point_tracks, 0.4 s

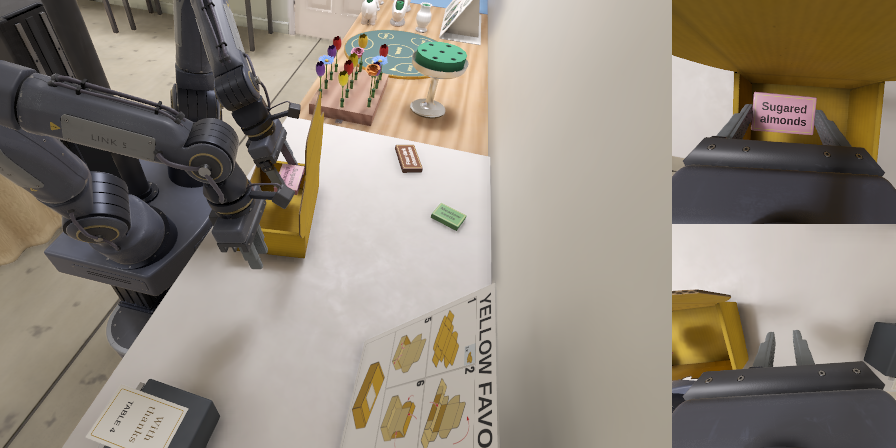R -138 55 682, 14 69 70, -12 72 -68, 25. L -112 -114 898, 36 67 64, -13 72 -68, 88. Base. Camera 686, 6 -68 -73
0: (234.9, 204.9, 0.598)
1: (260.3, 244.6, 0.697)
2: (253.7, 264.3, 0.667)
10: (261.8, 131.8, 0.820)
11: (281.7, 189.6, 0.861)
12: (291.6, 160.1, 0.934)
base: (0.000, 0.000, 0.000)

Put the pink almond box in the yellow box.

0: (234.7, 204.8, 0.598)
1: (260.3, 244.6, 0.697)
2: (253.6, 264.2, 0.667)
10: (262.8, 144.6, 0.845)
11: (282.4, 199.8, 0.887)
12: (291.4, 170.9, 0.959)
